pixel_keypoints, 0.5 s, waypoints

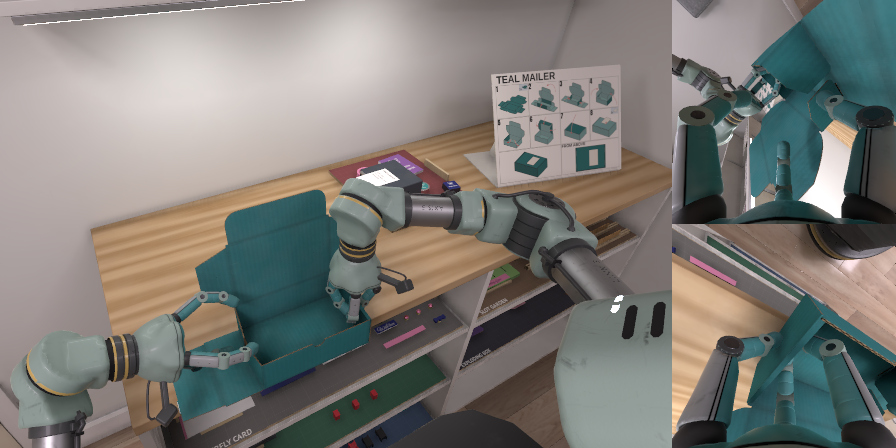R 30 161 800, -3 78 62, -87 29 -41, 1, tips 0 -10 143, 5 6 142, -6 6 142. L -160 175 683, 79 -3 62, -41 72 56, 82, tips 0 49 147, 43 -24 146, -43 -25 146. Base. Camera 650, 3 -79 -62

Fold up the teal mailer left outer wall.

R519563507524627510507638501t500520487i477483480m522484480 L274833397362778399361738426t500479498i480512497m520512497 B500500500
